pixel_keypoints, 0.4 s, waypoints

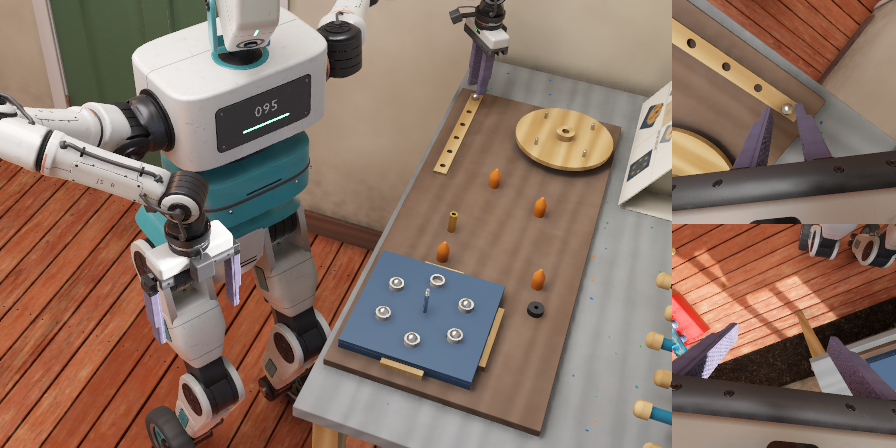R -229 149 1484, -4 73 68, 79 -40 47, 128. L 344 -339 2195, -4 74 67, -37 -64 67, 32. Base. Camera 1312, 4 -73 -68

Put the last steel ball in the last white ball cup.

R356558501322664501399605501 L645241511633296511643313511 B500500500
